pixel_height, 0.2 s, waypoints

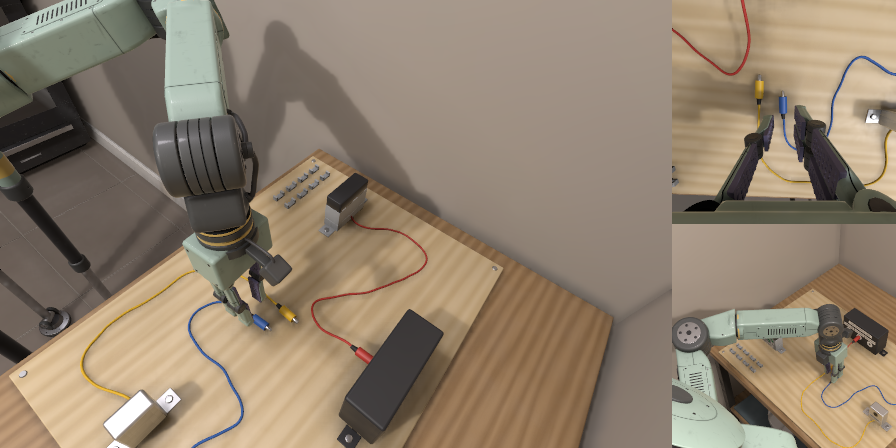R -84 470 250, 8 100 -6, -58 0 -81, 26. Base. Camera 530, 7 76 65, 100 -9 0

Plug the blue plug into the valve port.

R247302050500500501500 B500500500
